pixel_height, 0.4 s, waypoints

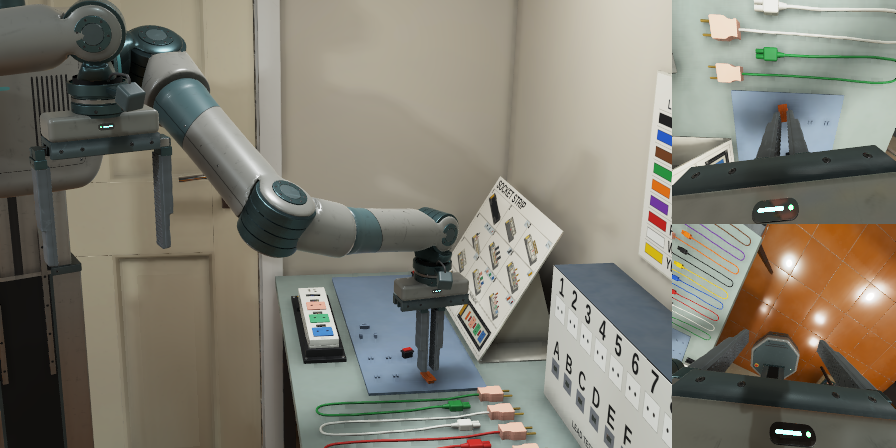R -276 369 1098, 0 100 0, -87 0 -49, 128. L 174 763 1597, 0 100 0, -95 0 -30, 12. Base. Camera 803, 0 30 96, 100 -1 0

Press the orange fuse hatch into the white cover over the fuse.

R108245434 L427369026500499499500 B500500500
